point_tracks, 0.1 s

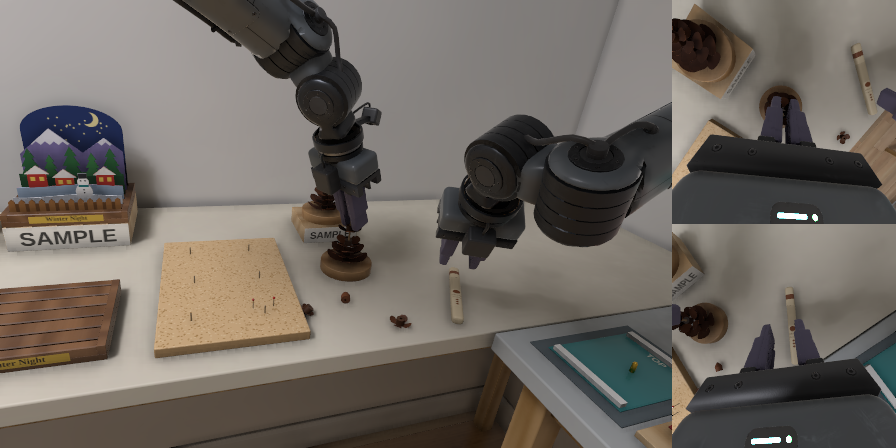R 176 44 613, 0 53 85, 98 15 -9, 30. L 28 -10 677, 18 76 63, 70 35 -62, 11. Base. Camera 354, 10 -91 -41
0: (483.3, 206.2, 0.512)
1: (440.9, 251.1, 0.616)
2: (476.6, 256.5, 0.611)
10: (340.1, 151.1, 0.602)
11: (360.4, 220.3, 0.667)
12: (345.9, 213.5, 0.687)
base: (0.000, 0.000, 0.000)

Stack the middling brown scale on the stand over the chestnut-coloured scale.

0: (463.8, 210.4, 0.495)
1: (419.1, 264.8, 0.588)
2: (449.2, 266.2, 0.592)
10: (339.2, 159.5, 0.606)
11: (359.0, 227.1, 0.673)
12: (345.6, 220.5, 0.691)
